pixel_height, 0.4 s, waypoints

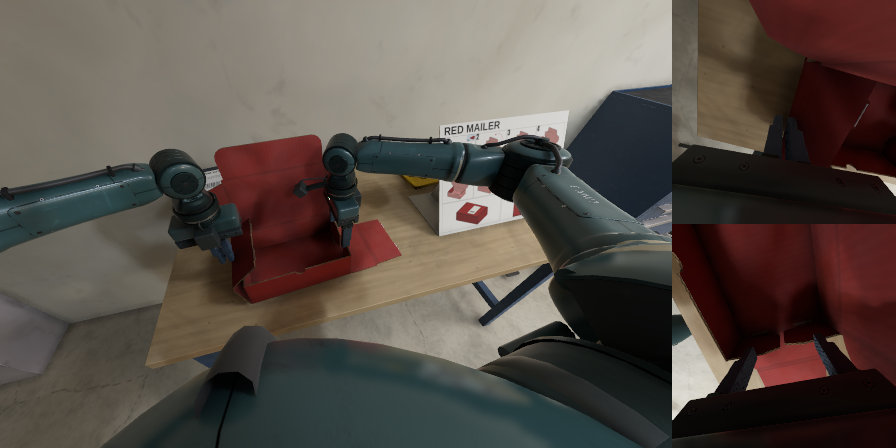R 8 418 387, -1 100 2, -32 -2 95, 80. L -241 400 291, 0 100 -1, 94 0 34, 6. Base. Head -19 46. Camera 499, 0 72 70, 100 0 0

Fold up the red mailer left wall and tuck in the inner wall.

R339232068498500499501 L233251102500500500536 B500500500
